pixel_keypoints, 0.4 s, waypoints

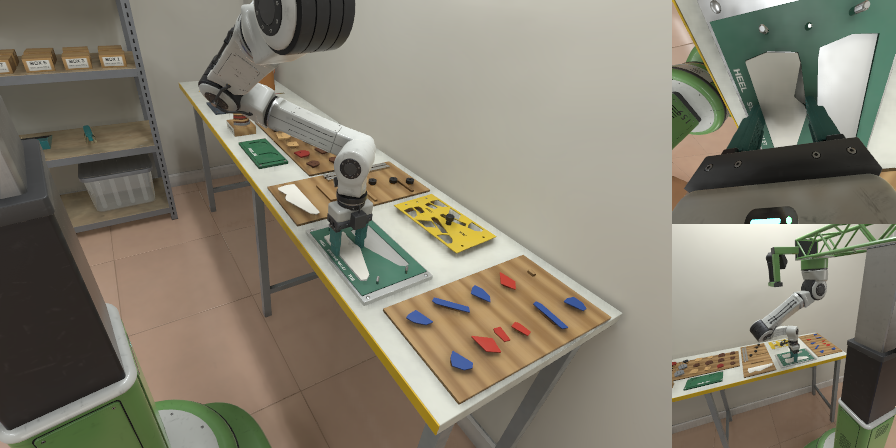R 29 52 934, -5 82 57, 87 -24 43, 59. Base. Camera 1450, 5 -82 -57

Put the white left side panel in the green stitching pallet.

R514468500494538497527523503 B500500500
